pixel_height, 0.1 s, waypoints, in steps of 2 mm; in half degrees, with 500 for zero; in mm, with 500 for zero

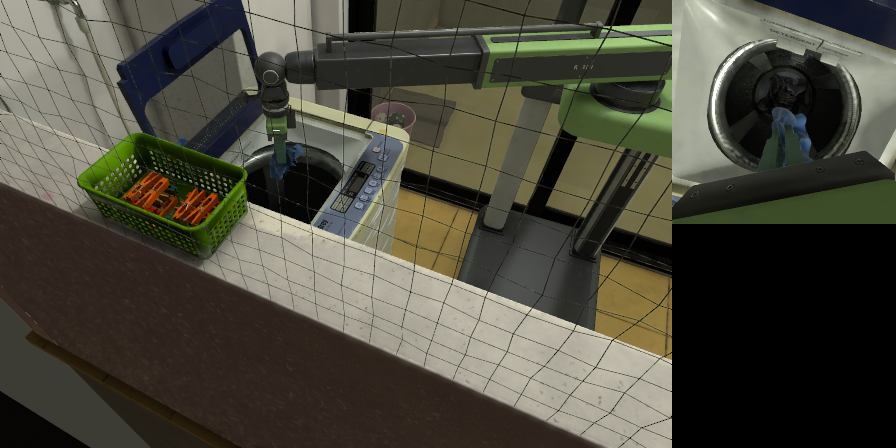R -151 836 961, 0 100 0, -7 0 100, 7. Camera 1755, -1 76 65, 100 1 0

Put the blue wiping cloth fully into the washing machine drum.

R281161450500500500499
